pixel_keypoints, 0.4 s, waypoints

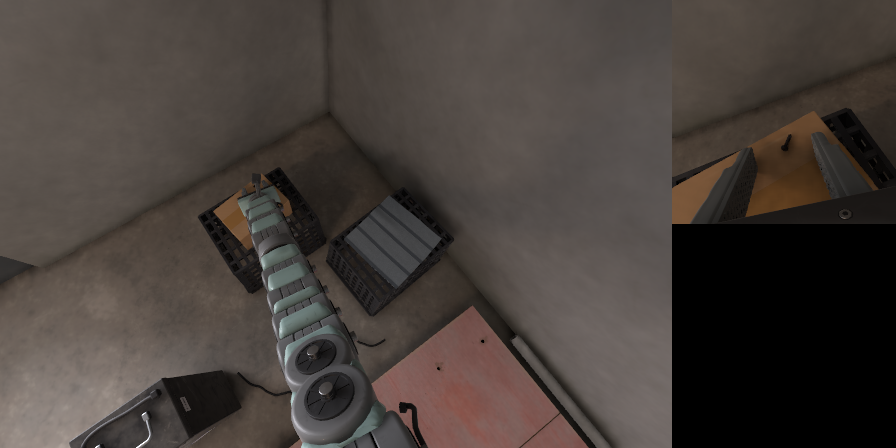R -261 -114 1063, -32 -38 87, 90 -40 16, 54. Base. Head -26 69. Camera 1207, 0 -36 -93

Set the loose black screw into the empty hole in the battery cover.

R423461502410449502428438501 B500500500 E501500
